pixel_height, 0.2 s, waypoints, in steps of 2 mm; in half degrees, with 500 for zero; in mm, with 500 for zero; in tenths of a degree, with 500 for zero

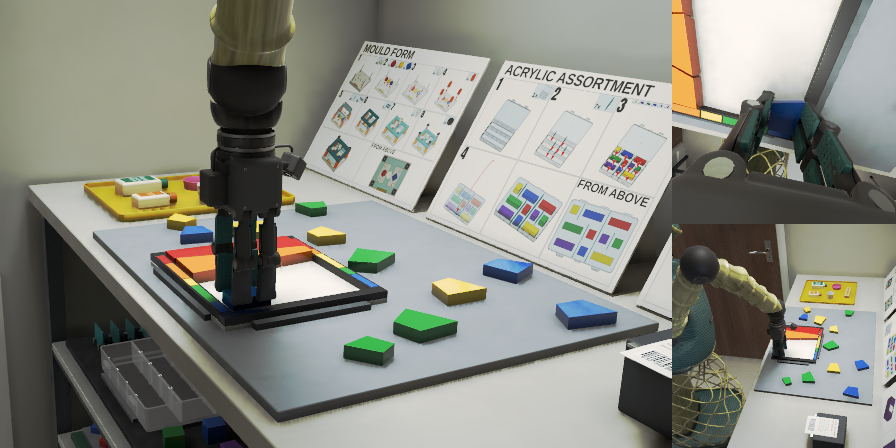R -94 331 939, 0 100 0, 49 0 -87, 36. Base. Camera 1236, 1 27 96, 100 -3 0

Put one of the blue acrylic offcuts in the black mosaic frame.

R243285449500500500491 B500500500
